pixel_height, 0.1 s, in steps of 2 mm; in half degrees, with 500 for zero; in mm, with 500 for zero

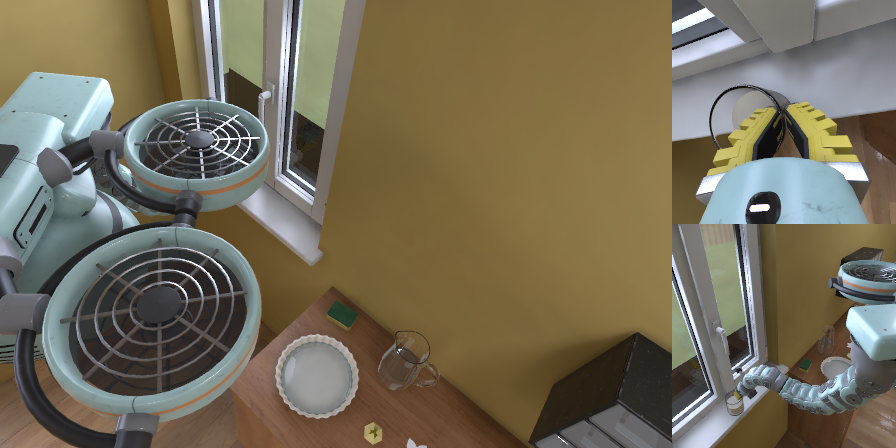R -178 1006 1071, 24 87 43, 72 14 -68, 1. Camera 2046, 11 74 66, 99 -15 0

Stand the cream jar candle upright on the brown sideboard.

R245180522500502500499
